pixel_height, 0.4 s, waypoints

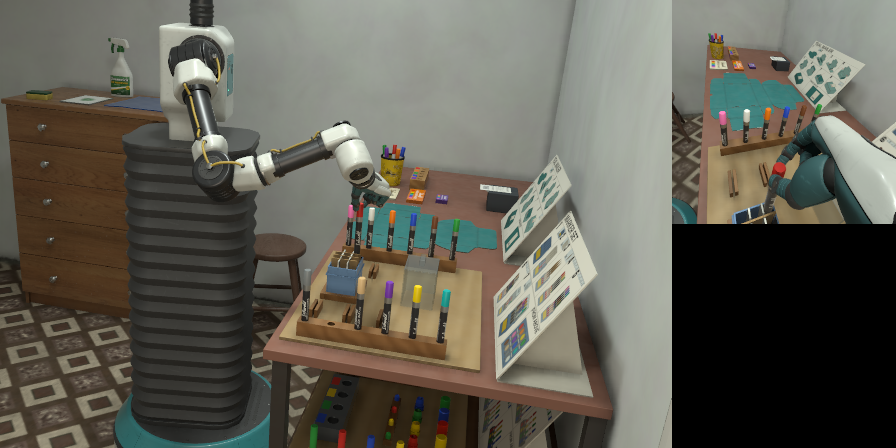R 97 494 1599, -19 88 43, 76 -15 64, 3, tips 17 34 124, 17 60 125, 7 45 63, -10 43 56, -22 42 51. Base. Camera 731, 2 32 95, 100 -7 0

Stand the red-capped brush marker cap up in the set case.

R360207231501500501497t502517494i502485494m500499501r500499500l500500500 B500500500
